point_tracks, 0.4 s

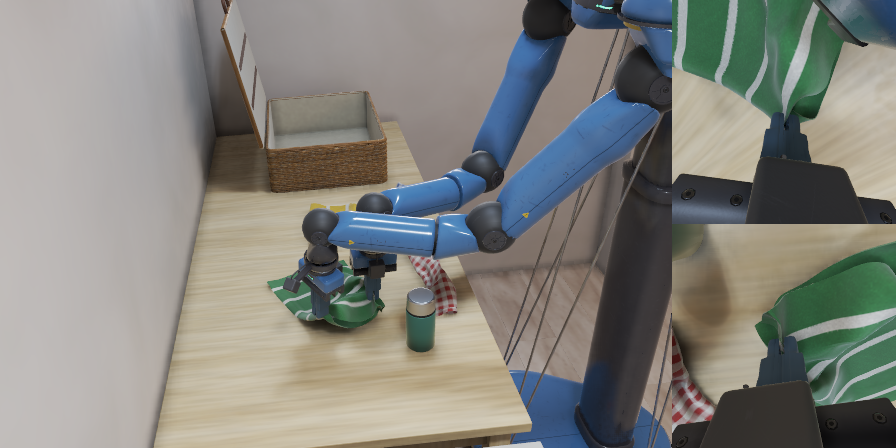R 82 154 1408, 1 81 58, -98 11 -14, 3. L -33 183 1335, -3 79 61, 63 48 -60, 3. Base. Camera 926, -6 -85 -52
0: (372.3, 249.2, 1.339)
1: (376.1, 290.6, 1.410)
2: (366.1, 291.9, 1.407)
10: (320.0, 266.5, 1.262)
11: (322.7, 311.6, 1.328)
12: (316.1, 305.6, 1.342)
base: (0.000, 0.000, 0.000)

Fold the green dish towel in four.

0: (372.1, 234.8, 1.333)
1: (373.5, 275.5, 1.409)
2: (364.9, 276.4, 1.406)
10: (319.3, 260.7, 1.254)
11: (322.4, 306.7, 1.320)
12: (315.0, 300.0, 1.335)
